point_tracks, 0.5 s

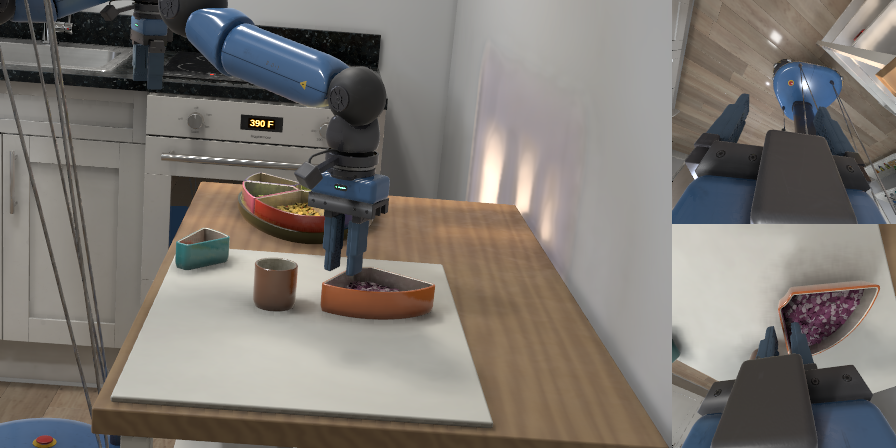R 10 51 1492, -8 96 27, 88 19 -44, 22. L -382 -293 2265, -8 96 27, 43 27 -86, 94. Base. Camera 505, 8 -96 -27
0: (349.6, 173.8, 1.459)
1: (328.7, 258.1, 1.501)
2: (356.5, 264.7, 1.483)
10: (148.3, 18.1, 2.233)
11: (154.4, 82.6, 2.216)
12: (138.5, 73.5, 2.314)
base: (0.000, 0.000, 0.000)

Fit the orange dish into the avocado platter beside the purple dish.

0: (348.3, 187.7, 1.464)
1: (331.1, 272.2, 1.504)
2: (351.4, 277.1, 1.490)
10: (148.4, 18.1, 2.233)
11: (154.5, 82.6, 2.216)
12: (138.6, 73.5, 2.314)
